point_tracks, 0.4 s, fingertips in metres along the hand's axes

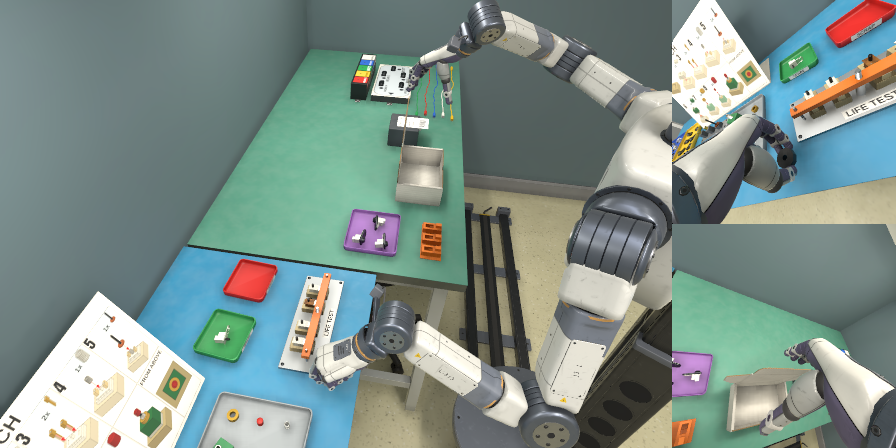R 244 -343 1138, -1 74 67, -76 -44 48, 96, tips 15 -12 123, 21 106 124, 4 106 125, -13 107 122, -28 104 102. L -1 318 909, 0 74 67, 100 -1 2, 23, tips 15 -27 124, 24 -64 125, 6 -66 125, -10 -43 56, -22 -42 51. Camera 886, 0 -74 -67
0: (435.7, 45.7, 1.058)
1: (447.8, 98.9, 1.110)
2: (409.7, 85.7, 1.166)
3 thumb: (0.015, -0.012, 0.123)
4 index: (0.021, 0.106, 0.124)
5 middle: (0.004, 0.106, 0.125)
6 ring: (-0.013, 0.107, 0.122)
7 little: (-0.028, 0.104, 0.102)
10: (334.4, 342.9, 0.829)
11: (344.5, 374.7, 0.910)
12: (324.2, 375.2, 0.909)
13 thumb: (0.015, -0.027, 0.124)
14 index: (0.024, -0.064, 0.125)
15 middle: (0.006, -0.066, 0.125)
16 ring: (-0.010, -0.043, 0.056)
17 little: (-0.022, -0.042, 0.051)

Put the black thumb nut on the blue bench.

0: (435.4, 45.8, 1.059)
1: (447.5, 98.9, 1.112)
2: (409.5, 85.7, 1.168)
10: (334.9, 351.6, 0.840)
11: (341.4, 382.3, 0.920)
12: (327.5, 382.1, 0.920)
13 thumb: (0.015, -0.029, 0.124)
14 index: (0.024, -0.063, 0.125)
15 middle: (0.006, -0.065, 0.124)
16 ring: (-0.011, -0.043, 0.056)
